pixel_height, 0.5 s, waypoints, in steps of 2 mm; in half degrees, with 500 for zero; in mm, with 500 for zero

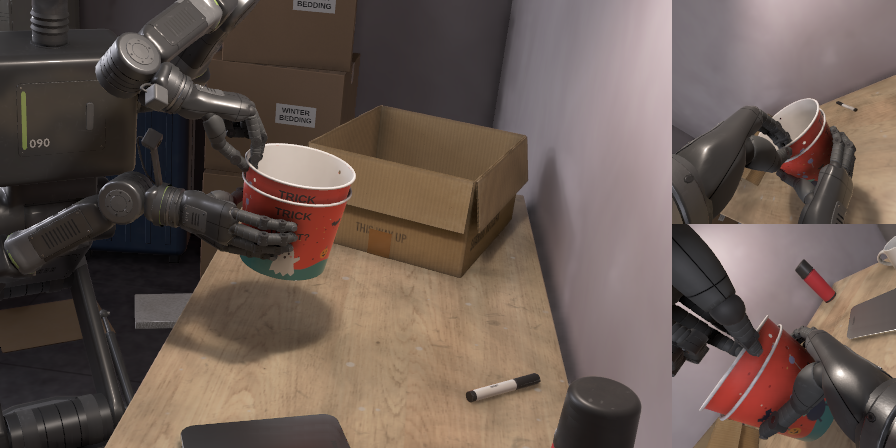R -52 516 1271, 87 4 49, 48 6 -87, 96, tips 14 -28 114, 21 122 113, 4 122 115, -13 122 112, -28 117 92. L -93 443 1262, 37 92 11, -88 39 -26, 0, tips 15 -42 123, 22 -52 125, 7 -51 125, -10 -43 56, -22 -41 51. Camera 1556, 3 39 92, 100 -9 0

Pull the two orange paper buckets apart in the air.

R276207521500500500500t502499499i500500500m500500500r500500500l499502498 L248161557494500520500t500474487i497517491m497519488r500500500l500500500
